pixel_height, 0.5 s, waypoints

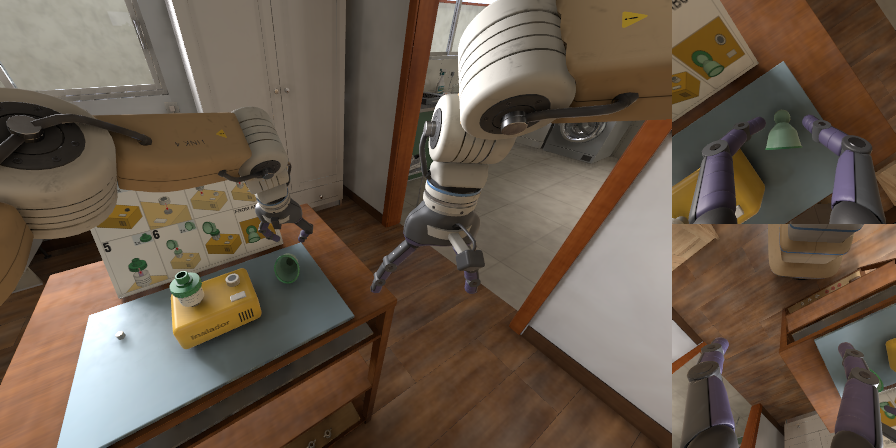R 136 309 268, 0 100 0, -100 0 1, 126, tips 0 -74 146, 0 74 147. L -114 384 483, 2 92 40, 100 0 -3, 43, tips 0 30 146, 0 -29 147. Base. Camera 511, 0 58 81, 100 0 0

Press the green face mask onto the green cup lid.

R423285202 L288238121501500500501t500500500i500500500 B500500500
